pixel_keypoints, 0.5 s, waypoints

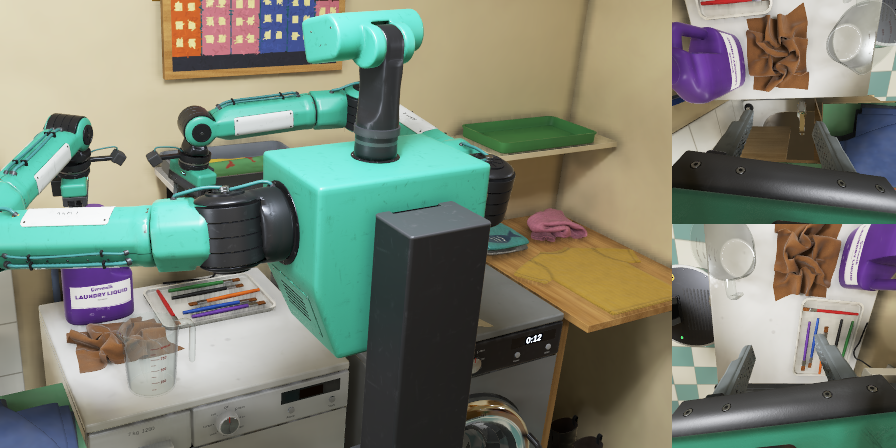R -321 -16 1751, -16 89 42, -68 -41 61, 71. L -532 2 1675, -4 87 50, 24 49 -84, 70. Base. Camera 991, 5 -93 -38

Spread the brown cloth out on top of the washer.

R348477516365563511333542513 L239493514239589500246556511 B500500500
